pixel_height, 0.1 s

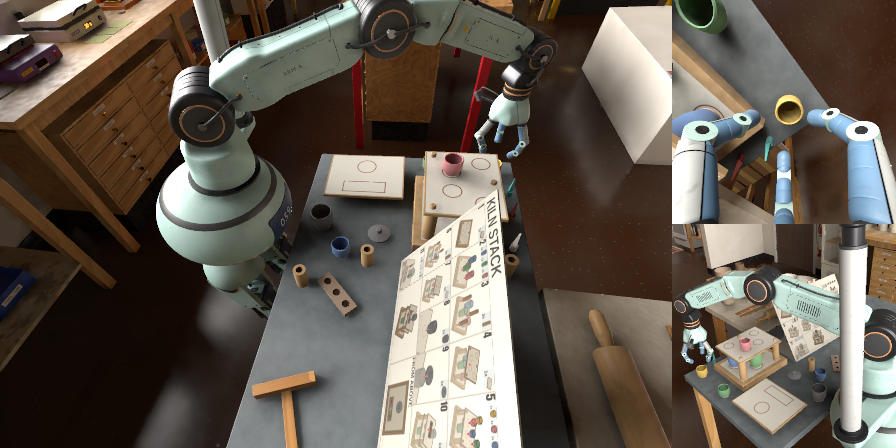R 383 605 754, -1 100 -1, 99 1 16, 61, tips 0 -39 146, 33 19 146, -34 20 147. Base. Camera 705, -7 76 65, 100 9 0

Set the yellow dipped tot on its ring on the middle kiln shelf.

R497151081500500499499t500500500i500500500m500500500 B500500500
